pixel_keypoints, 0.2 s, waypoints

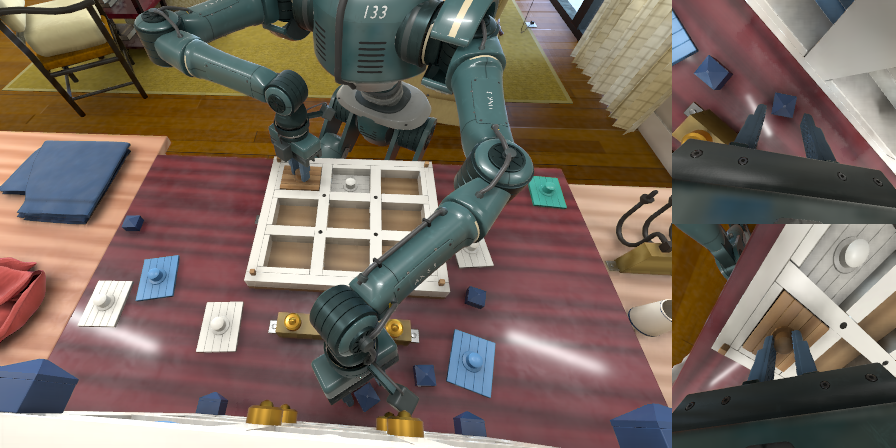R -85 -122 717, 2 54 84, 74 56 -37, 22. L 44 260 480, 17 73 66, -87 43 -25, 47. Base. Camera 599, -2 -54 -84

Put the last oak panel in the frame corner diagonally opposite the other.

R457365507461421500467428512 L516692500508759500543724500
